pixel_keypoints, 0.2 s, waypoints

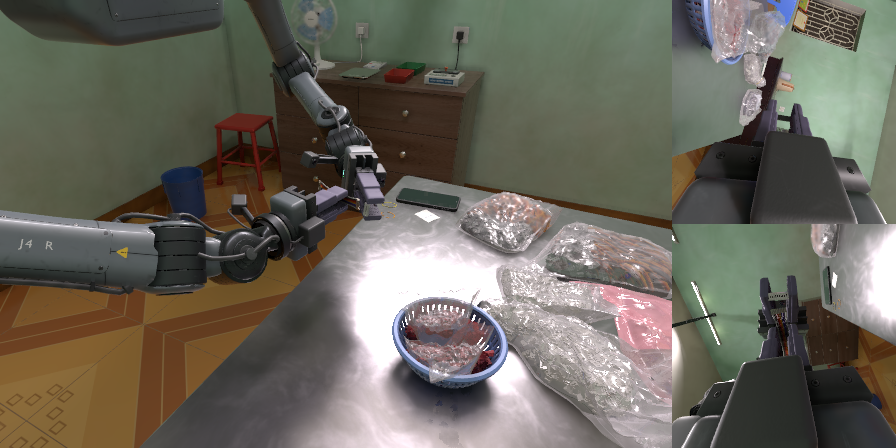R 1 -39 683, 65 -40 64, 0 85 53, 15. L 59 -29 673, 19 59 -78, 8 -80 -59, 22. Base. Camera 526, -1 -85 -52

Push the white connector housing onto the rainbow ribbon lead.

R449505492503453497503469485 L519417500536463509535479491 B500500500
